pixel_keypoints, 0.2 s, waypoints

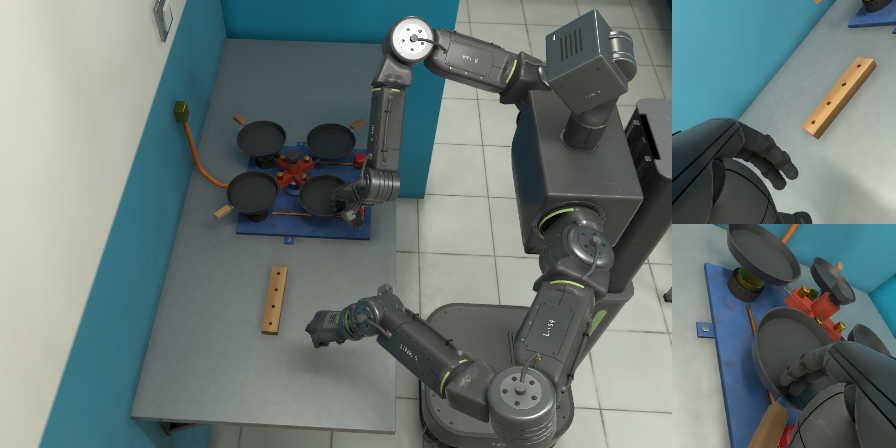R 27 -20 1488, 4 63 77, -63 -58 51, 68, tips 13 -1 104, 20 79 105, 5 79 105, -8 34 55, -18 33 50. L -12 227 1273, 0 59 81, 95 25 -19, 26, tips 12 -20 104, 20 -58 105, 6 -58 105, -8 -34 56, -18 -33 49. Base. Camera 1279, 0 -59 -81

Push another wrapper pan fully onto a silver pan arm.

R509434500521501502500472499t500502500i500498500m500498500l500500500 L492624500505673499481662500t500500500i499500500r500500500l500500500 B500500500
